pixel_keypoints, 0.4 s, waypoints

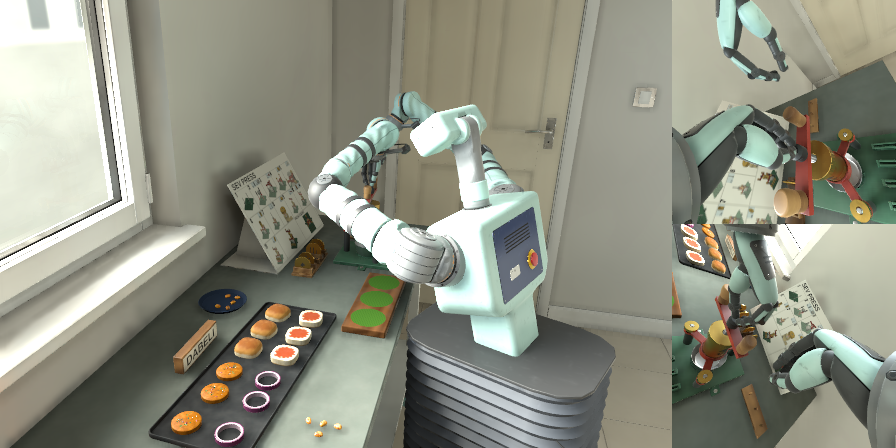R 136 -201 1764, -1 93 36, -97 9 -24, 5, tips 13 30 105, 18 48 105, 4 48 105. L 107 -124 1679, -1 93 36, 34 34 -88, 0, tips 13 -34 103, 18 -45 104, 3 -48 105. Base. Camera 1531, 1 -93 -36

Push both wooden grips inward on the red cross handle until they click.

R542351497546406498536407497t500499500i500500500 L535369492536430490532426495t500503502i500497501m500500501 B500500500
